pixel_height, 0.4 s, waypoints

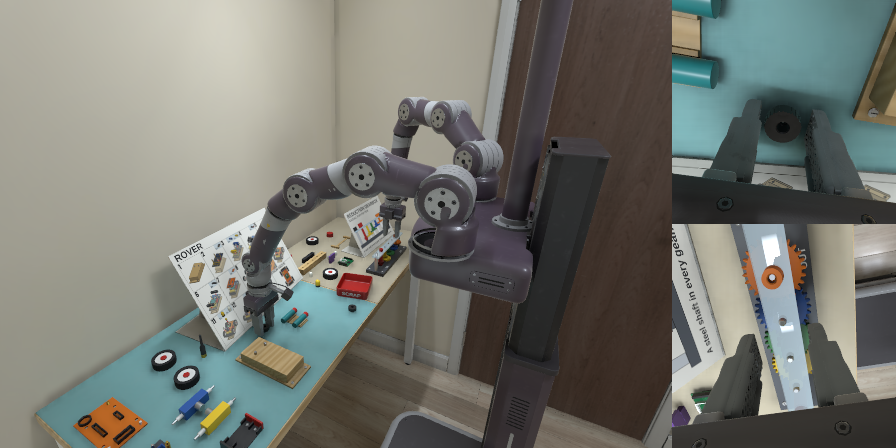R 221 572 1283, 0 100 1, 87 1 -50, 38. L -220 667 826, 0 100 0, -50 0 -86, 36. Base. Camera 684, 0 38 92, 100 1 0

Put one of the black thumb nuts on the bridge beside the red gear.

R390232112499500500500 L263326016500500500464 B500500500
